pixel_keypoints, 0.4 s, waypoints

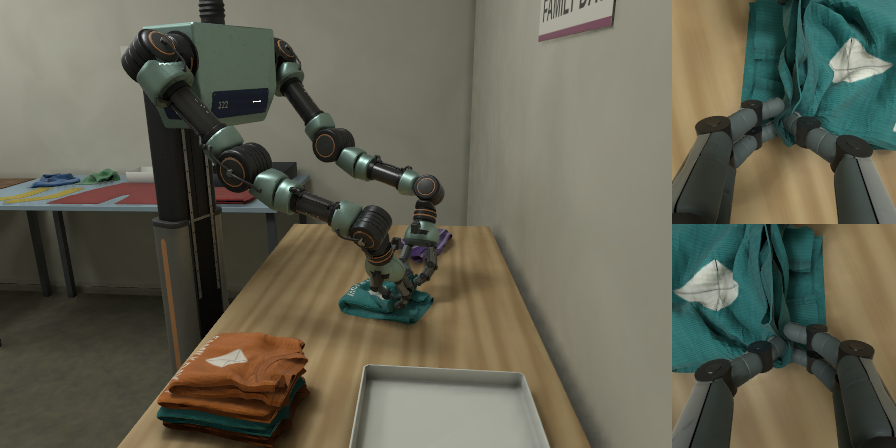R 138 175 1222, 28 71 64, 87 9 -48, 0, tips 0 -6 143, 12 8 145, -12 9 145. L 200 139 1331, -19 97 -18, -88 -8 46, 0, tips 0 6 144, 12 -8 146, -12 -9 146. Base. Camera 565, -3 -96 -28

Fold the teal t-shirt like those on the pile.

R547563502555613500563615500t500518489i500486493m500484493 L585515500575583501582585501t500493497i500507497m500506498 B500500500
